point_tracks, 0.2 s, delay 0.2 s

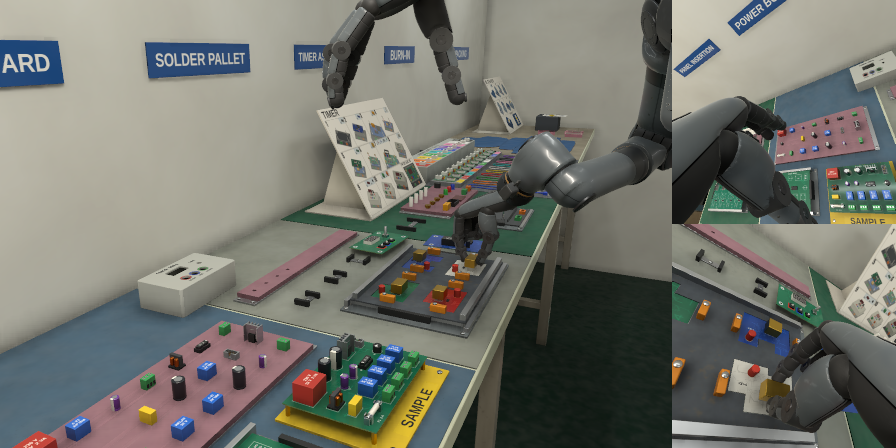R 252 57 1027, -2 95 30, -67 -24 71, 5, tips 18 30 123, 25 59 125, 6 45 63, -14 42 56. L 60 -131 552, 1 96 30, 100 0 -3, 96, tips 17 13 122, 29 -106 123, 6 -107 125, -18 -107 121. Base. Camera 401, -1 -96 -30
0: (477.7, 190.9, 0.991)
1: (477.3, 255.8, 1.018)
2: (465.8, 252.0, 1.036)
3: (0.018, 0.030, 0.123)
4: (0.025, 0.059, 0.125)
5: (0.006, 0.045, 0.063)
6: (-0.014, 0.042, 0.056)
10: (399.2, -41.6, 0.516)
11: (454.6, 90.5, 0.550)
12: (337.5, 91.2, 0.553)
13: (0.017, 0.013, 0.122)
14: (0.029, -0.106, 0.123)
15: (0.006, -0.107, 0.125)
16: (-0.018, -0.107, 0.121)
base: (0.000, 0.000, 0.000)

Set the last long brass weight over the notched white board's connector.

0: (477.5, 193.1, 0.992)
1: (475.8, 257.5, 1.021)
2: (466.8, 254.5, 1.035)
3: (0.022, 0.048, 0.117)
4: (0.023, 0.041, 0.118)
6: (-0.013, 0.043, 0.056)
10: (398.0, -40.9, 0.517)
11: (453.6, 90.9, 0.551)
12: (336.7, 91.7, 0.554)
